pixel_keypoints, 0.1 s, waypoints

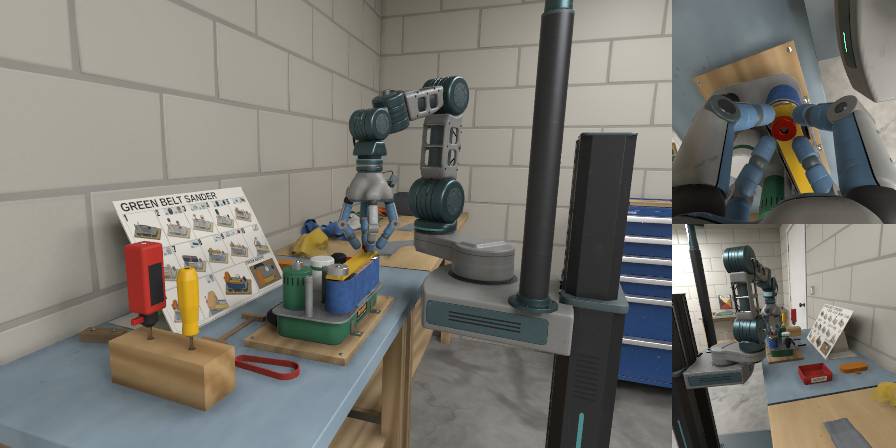R 73 41 997, 0 99 16, 9 16 -98, 34, tips 0 -26 157, 26 0 157, 0 26 157, -26 0 157. Base. Camera 370, 1 -99 -17

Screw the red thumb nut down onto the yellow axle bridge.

R532447499525523493538528507t500501500i500500500m500500500r500500500 B500500500
